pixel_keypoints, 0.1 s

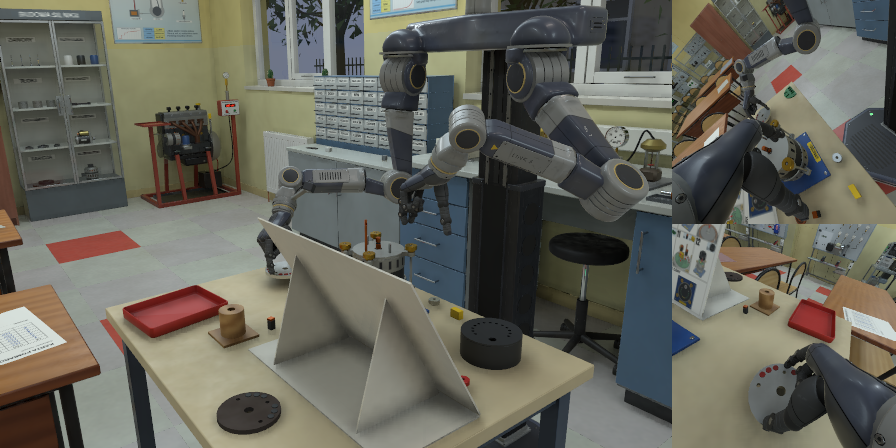R -131 103 1430, 31 95 0, -70 22 -68, 54, tips 15 1 125, 16 93 126, 7 45 63, -10 43 56, -22 41 51. L 190 -1 1164, 3 96 27, 58 21 -79, 96, tips 15 12 123, 23 -103 125, 6 -105 125, -10 -41 66, -21 -39 59. Base. Camera 1360, -3 -96 -28

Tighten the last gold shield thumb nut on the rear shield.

R434492500457553496439562503t501527499i501472499m500500500r500499501l500500500 L590414500609507500569490500t500495501i501502500m500503500r500500500l501500499 B500500500
